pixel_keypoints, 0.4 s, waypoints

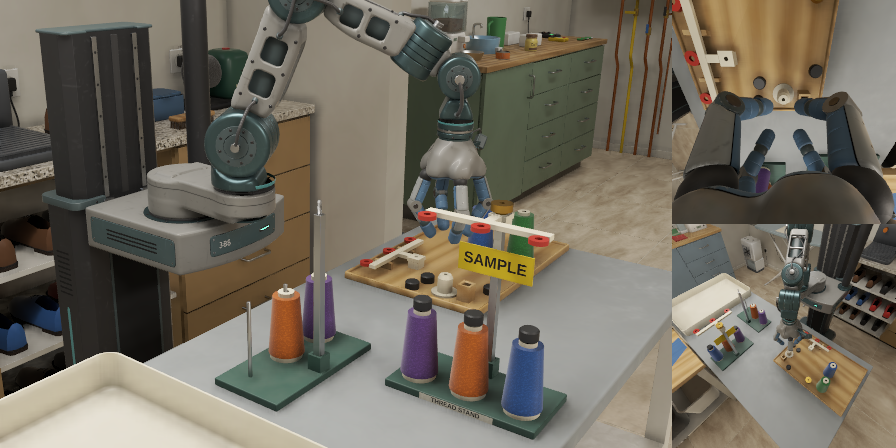R 196 6 1382, -1 95 32, 15 32 -93, 46, tips 0 -33 158, 32 0 158, 0 32 158, -32 0 157. Base. Camera 1398, 1 -94 -33

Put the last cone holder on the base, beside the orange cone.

R611480523602566523614588521t500500500i500500500m500500500r500500500 B500500500
